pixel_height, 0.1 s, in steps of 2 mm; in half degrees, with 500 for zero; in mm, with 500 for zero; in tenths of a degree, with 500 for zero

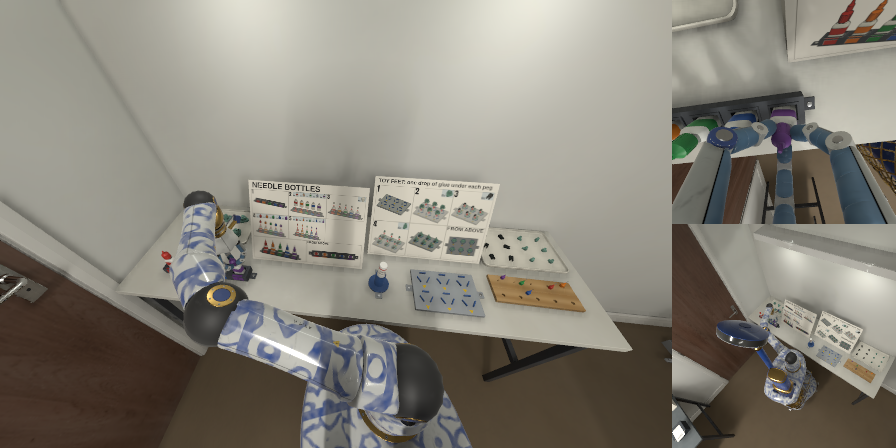R -346 637 426, 0 100 -1, 72 -1 -70, 17, tips 0 -18 146, 10 11 145, -14 9 146. Base. Camera 1507, 0 73 69, 100 0 0

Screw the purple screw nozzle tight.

R233260435500497500501t500499500i504498501m501502500 B500500500
